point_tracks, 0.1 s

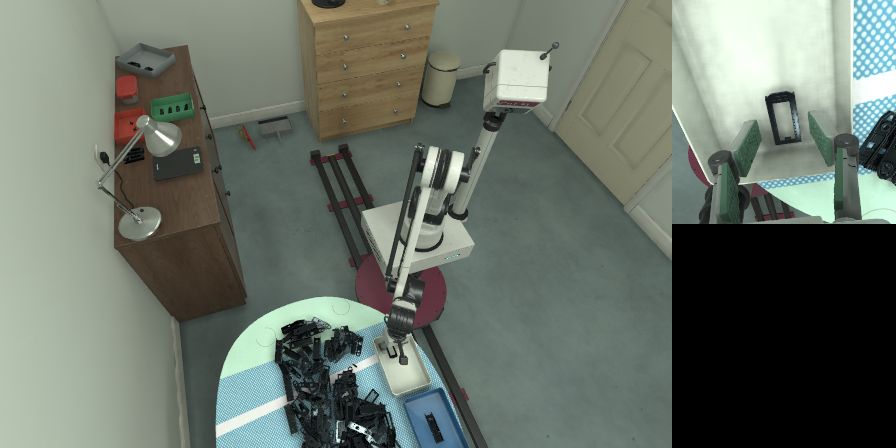R 197 437 1433, 0 59 81, -95 24 -18, 49. Base. Camera 2151, 0 -59 -81
0: (395.0, 334.1, 1.335)
1: (399.9, 343.6, 1.439)
2: (381.7, 349.4, 1.426)
base: (0.000, 0.000, 0.000)

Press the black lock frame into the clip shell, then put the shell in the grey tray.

0: (394.5, 335.5, 1.346)
1: (399.5, 344.9, 1.449)
2: (381.4, 350.6, 1.437)
